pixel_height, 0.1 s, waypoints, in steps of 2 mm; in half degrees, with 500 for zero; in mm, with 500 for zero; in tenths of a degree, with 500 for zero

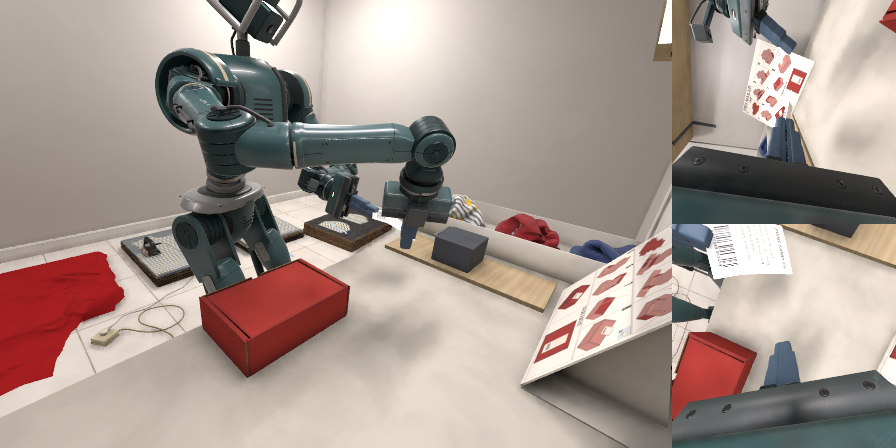R 153 244 553, 4 94 34, 99 0 -14, 0. L 106 245 724, 78 18 -60, -20 98 3, 0. Base. Camera 1223, 3 37 93, 100 -7 0

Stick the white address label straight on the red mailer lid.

R405240489 L371210489500500500499 B500500498
